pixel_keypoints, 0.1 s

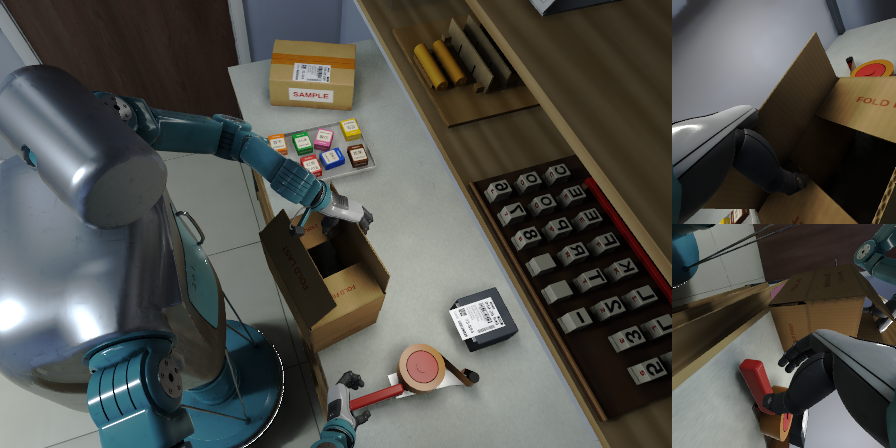R 54 388 1033, 58 21 79, -31 -83 45, 47, tips 16 16 124, 21 78 125, 4 78 126. L 20 17 1072, -1 49 87, -99 8 -6, 57, tips 15 -11 124, 21 -82 125, 4 -83 126. Base. Camera 1161, 4 -49 -87

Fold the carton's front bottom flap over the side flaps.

R492768501530785499519736502t500500500i500500500m500500500 L509471508489514506525510508t500500500i500500500m500500500 B500500500
